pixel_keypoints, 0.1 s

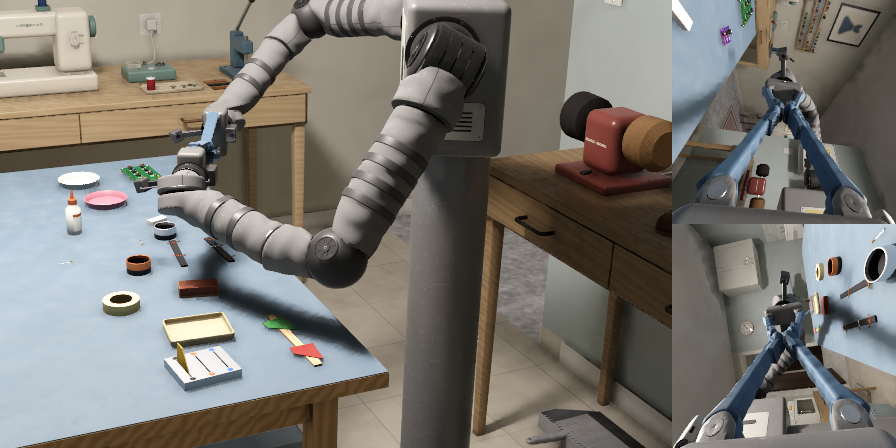R -261 -148 2045, -4 35 -94, -2 94 35, 0. L -263 -140 2022, 4 -36 93, 1 -93 -36, 14. Camera 765, 2 -93 -36

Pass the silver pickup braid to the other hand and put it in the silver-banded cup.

R379366500 L358422500368387501368401499
